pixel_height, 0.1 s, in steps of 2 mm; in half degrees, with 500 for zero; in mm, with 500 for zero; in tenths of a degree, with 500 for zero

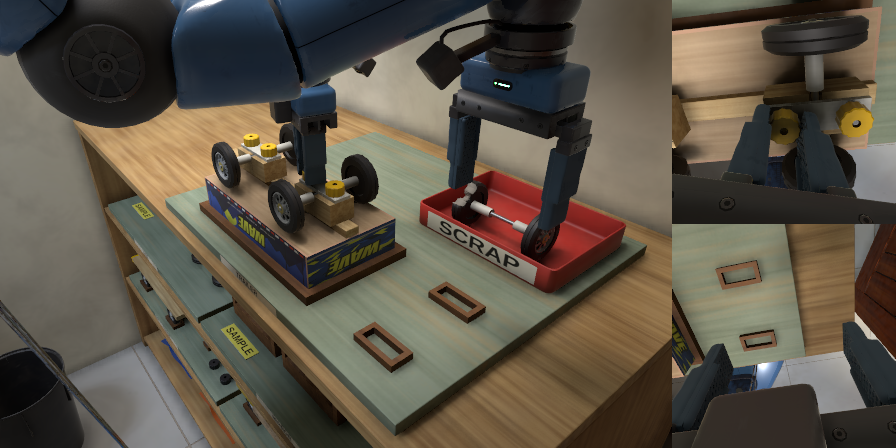R 153 232 434, 0 100 0, 60 0 -80, 94. L -43 302 645, 0 100 0, 35 0 -94, 25. Base. Camera 1248, -2 52 86, 100 3 0

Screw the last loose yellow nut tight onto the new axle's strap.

R503191508 L310169473500504500515 B500500500
